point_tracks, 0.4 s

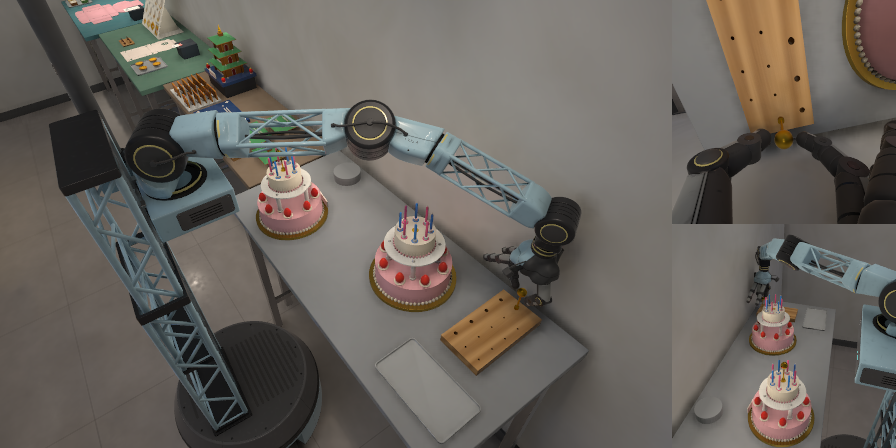R 500 178 1153, 5 66 75, -35 -69 64, 33, tips 0 -29 176, 30 124 157, 0 27 178, -30 125 157. Camera 1075, -8 -72 -69
0: (535.4, 262.8, 1.063)
1: (528.2, 297.4, 1.136)
2: (515.8, 281.8, 1.170)
3: (0.000, -0.029, 0.176)
4: (0.030, 0.124, 0.157)
5: (0.000, 0.027, 0.178)
6: (-0.030, 0.125, 0.157)

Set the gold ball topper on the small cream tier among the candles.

0: (535.5, 262.7, 1.063)
1: (526.4, 294.9, 1.141)
2: (517.7, 284.0, 1.165)
3: (0.000, -0.021, 0.176)
4: (0.030, 0.124, 0.158)
5: (0.000, 0.018, 0.178)
